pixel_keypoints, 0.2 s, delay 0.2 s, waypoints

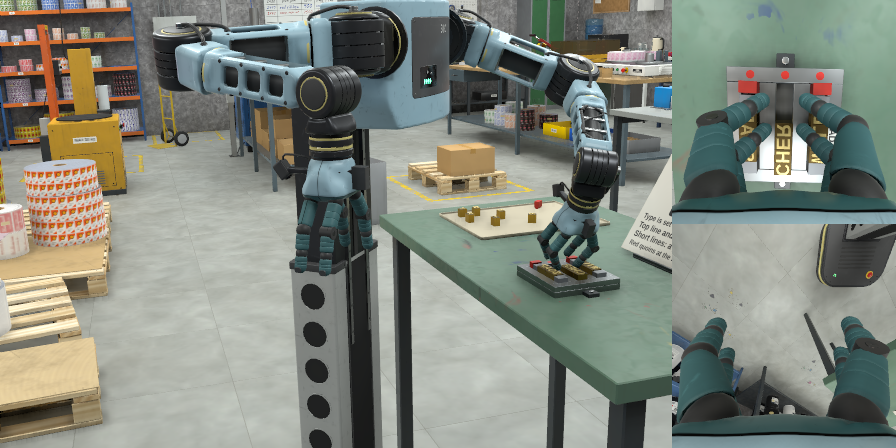R -1 38 1042, 4 97 25, 46 -24 85, 112, tips 19 -66 131, 19 66 131, -19 66 131, -19 -66 131. L 457 68 1499, -8 78 62, 96 -11 26, 29, tips 19 22 131, 19 -22 131, -19 -22 131, -19 22 131. Base. Camera 1369, -4 -97 -25

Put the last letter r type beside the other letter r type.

R495413501476558500519521500t500500500i500500500m500500500r500500500 L741460496734530496716534497t500500500i500500500m500500500r500500500 B499500500
